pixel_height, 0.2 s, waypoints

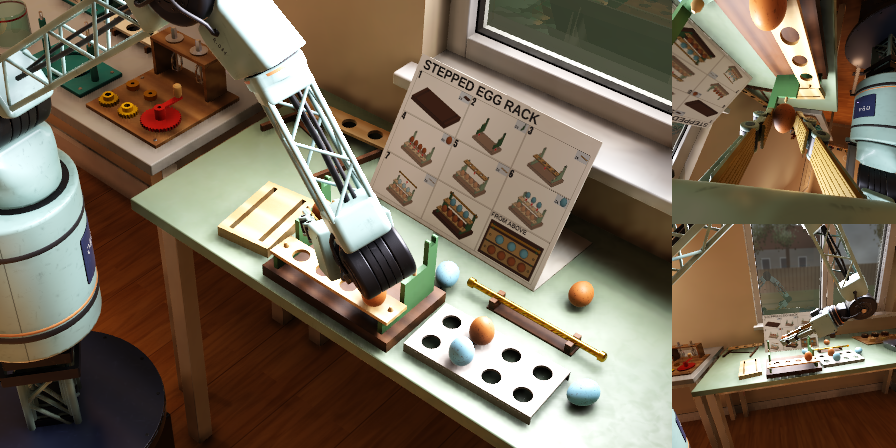R -11 1197 1428, -23 47 85, -94 14 -32, 42. Base. Camera 1390, 0 65 76, 100 -1 0

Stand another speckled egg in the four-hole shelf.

R307218165514499515497 B500500500
